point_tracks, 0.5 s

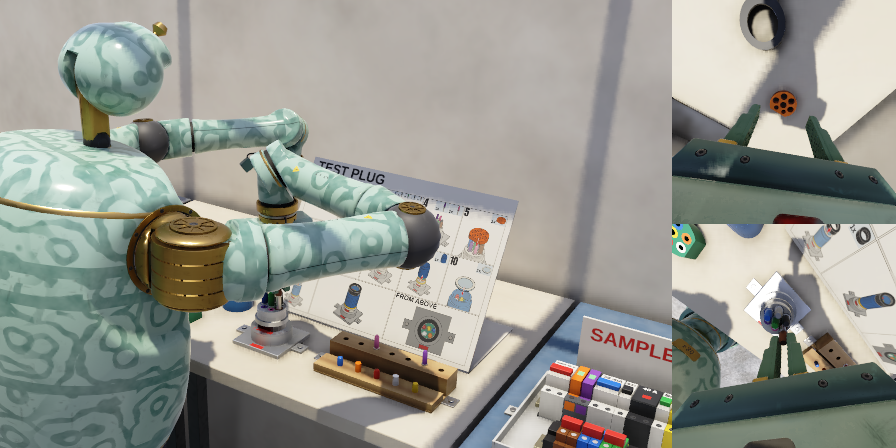R -97 104 1447, 0 93 36, 90 -15 41, 10. L -107 -2 1821, -3 93 38, 16 -37 92, 65. Base. Camera 748, 2 -93 -37
0: (276.8, 218.0, 1.404)
1: (270.3, 284.9, 1.441)
2: (286.5, 281.7, 1.453)
10: (285.8, 169.5, 1.776)
11: (289.7, 215.1, 1.860)
12: (281.2, 229.5, 1.782)
base: (0.000, 0.000, 0.000)

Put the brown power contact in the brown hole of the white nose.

0: (277.1, 233.2, 1.414)
1: (271.3, 299.0, 1.452)
2: (285.9, 296.1, 1.463)
10: (285.8, 169.5, 1.776)
11: (289.7, 215.2, 1.860)
12: (281.2, 229.5, 1.782)
base: (0.000, 0.000, -0.001)
